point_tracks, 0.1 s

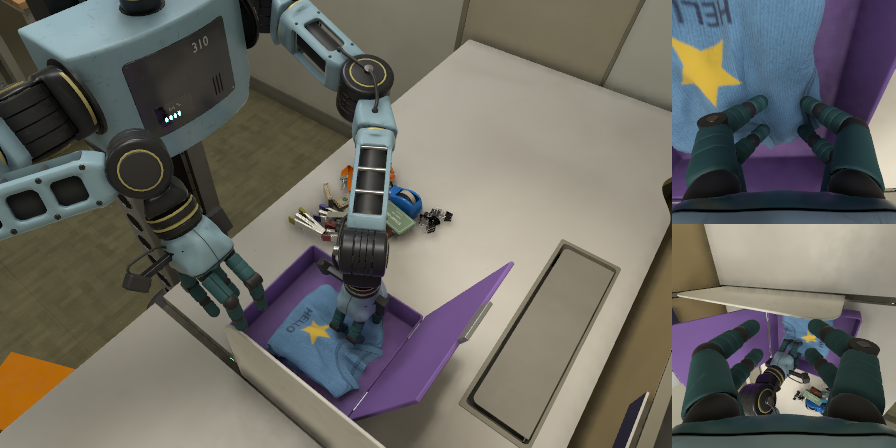R -133 107 630, 37 79 50, -69 -12 71, 49, tips 19 -33 131, 19 33 131, -19 32 131, -19 -33 131. L 45 179 872, 2 62 78, 63 -62 48, 32, tips 18 24 131, 19 -25 131, -19 -24 131, -19 24 131. Base. Camera 1563, 0 -64 -77
0: (186.5, 233.4, 0.571)
1: (249.1, 310.6, 0.606)
2: (220.4, 297.8, 0.655)
3: (0.019, -0.033, 0.131)
4: (0.019, 0.033, 0.131)
5: (-0.019, 0.032, 0.131)
6: (-0.019, -0.033, 0.131)
10: (361.1, 287.2, 0.778)
11: (368.1, 311.1, 0.885)
12: (350.8, 331.7, 0.860)
13: (0.018, 0.024, 0.131)
14: (0.019, -0.025, 0.131)
15: (-0.019, -0.024, 0.131)
16: (-0.019, 0.024, 0.131)
base: (0.000, 0.000, 0.000)

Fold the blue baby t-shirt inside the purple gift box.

0: (186.8, 233.7, 0.571)
1: (249.5, 310.9, 0.606)
2: (220.6, 298.0, 0.655)
5: (-0.019, 0.033, 0.131)
10: (359.8, 288.7, 0.779)
11: (361.9, 318.5, 0.878)
12: (355.3, 326.4, 0.868)
13: (0.018, 0.003, 0.123)
14: (0.019, 0.008, 0.116)
15: (-0.019, 0.007, 0.117)
16: (-0.019, -0.007, 0.117)
